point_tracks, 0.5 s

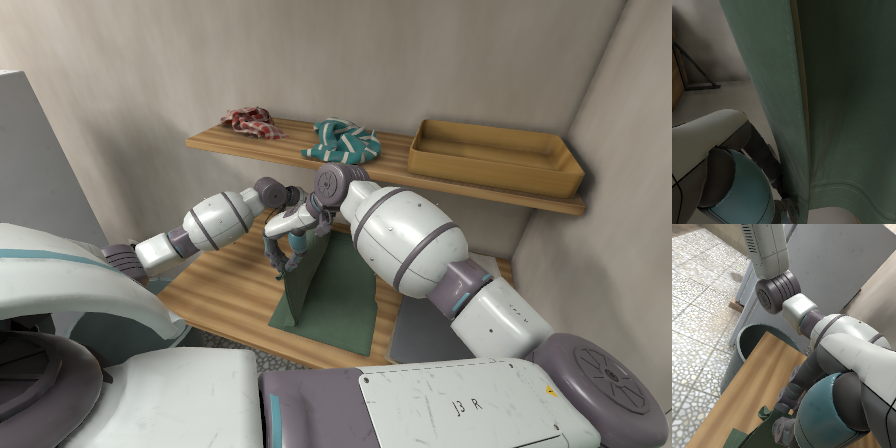R -112 95 737, -4 82 57, -94 -21 25, 0, tips 22 54 150, 30 72 154, 6 69 153. L -28 -53 1132, 30 -1 95, -94 -20 29, 0, tips 24 -47 152, 27 -69 154, 9 -56 79. Base. Camera 1504, 2 -82 -57
0: (284.1, 221.2, 0.669)
1: (290.8, 264.8, 0.735)
2: (283.0, 262.7, 0.740)
3: (0.022, 0.054, 0.150)
4: (0.030, 0.072, 0.154)
5: (0.006, 0.069, 0.153)
10: (315.3, 206.8, 1.018)
11: (324.7, 207.7, 1.135)
12: (329.8, 208.7, 1.129)
13: (0.024, -0.047, 0.152)
14: (0.027, -0.069, 0.154)
15: (0.009, -0.056, 0.079)
base: (0.000, 0.000, 0.000)

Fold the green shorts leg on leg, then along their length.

0: (254.2, 205.6, 0.672)
1: (263.3, 250.3, 0.738)
2: (255.8, 248.3, 0.743)
3: (0.025, 0.069, 0.144)
4: (0.029, 0.057, 0.148)
5: (0.007, 0.065, 0.151)
10: (305.3, 203.8, 1.021)
11: (316.0, 203.8, 1.138)
12: (321.1, 204.8, 1.132)
13: (0.024, -0.068, 0.144)
14: (0.029, -0.050, 0.146)
